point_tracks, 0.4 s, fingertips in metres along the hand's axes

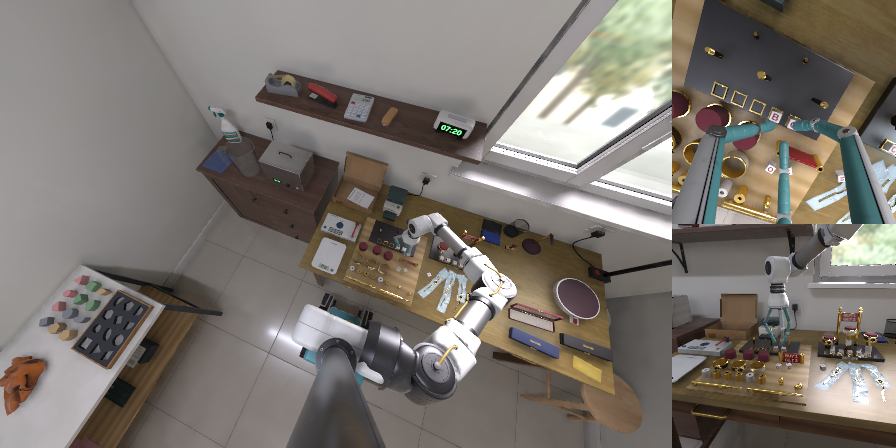R 371 131 1240, 2 42 91, 89 41 -21, 30, tips 0 -22 200, 18 11 199, -19 11 199. Base. Camera 1257, 0 -42 -91
0: (407.8, 239.0, 1.131)
1: (397.7, 244.7, 1.245)
2: (406.3, 248.6, 1.235)
3 thumb: (0.000, -0.022, 0.200)
4 index: (0.018, 0.011, 0.199)
5 middle: (-0.019, 0.011, 0.199)
base: (0.000, 0.000, 0.000)

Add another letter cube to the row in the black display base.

0: (425.3, 252.6, 1.100)
1: (414.7, 255.2, 1.218)
2: (420.0, 263.4, 1.199)
5 middle: (-0.018, 0.010, 0.199)
